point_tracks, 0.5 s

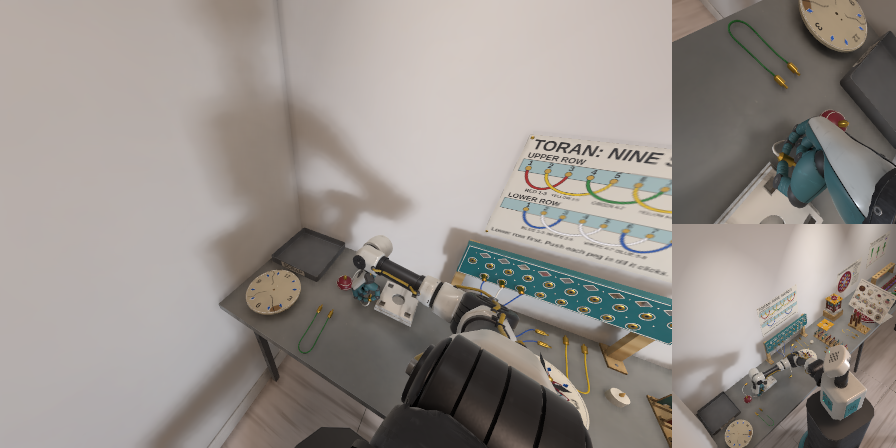R 124 272 795, 44 83 33, -84 25 49, 2, tips 18 34 106, 20 57 108, 7 45 63, -11 43 56, -22 41 51. Base. Head -45 35. Camera 717, 0 -82 -58
0: (356.0, 274.1, 0.755)
1: (372.7, 299.5, 0.789)
2: (367.1, 300.0, 0.800)
3: (0.018, 0.034, 0.106)
4: (0.020, 0.057, 0.108)
5: (0.007, 0.045, 0.063)
6: (-0.011, 0.043, 0.056)
7: (-0.022, 0.041, 0.051)
base: (0.000, 0.000, 0.000)
head: (-0.784, 0.610)

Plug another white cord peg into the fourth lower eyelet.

0: (351.8, 282.4, 0.719)
1: (366.0, 305.1, 0.774)
2: (360.7, 307.5, 0.774)
3: (0.018, 0.042, 0.102)
4: (0.021, 0.048, 0.103)
5: (0.007, 0.044, 0.063)
6: (-0.011, 0.044, 0.055)
7: (-0.021, 0.041, 0.052)
